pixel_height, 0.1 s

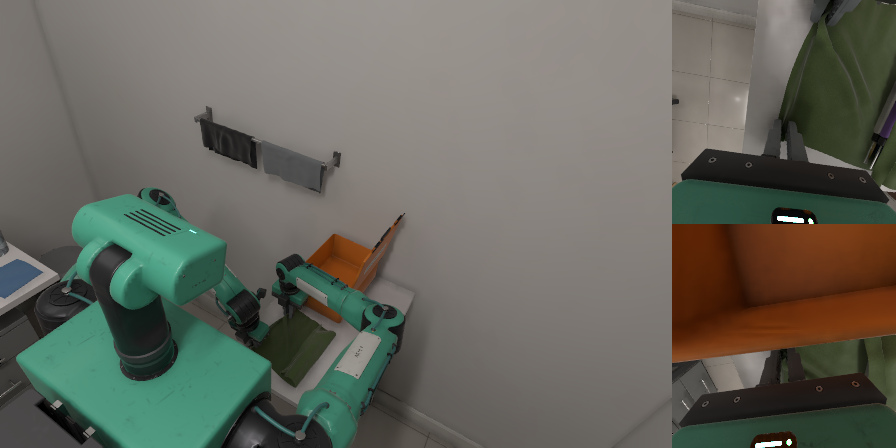R -49 1049 855, 0 100 0, 88 0 -48, 11. L -144 1048 734, 9 98 17, 87 0 -49, 9. Base. Camera 1063, 6 61 79, 99 -10 0

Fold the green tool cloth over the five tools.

R289313010500500500498 L254341013500501500498 B500500500
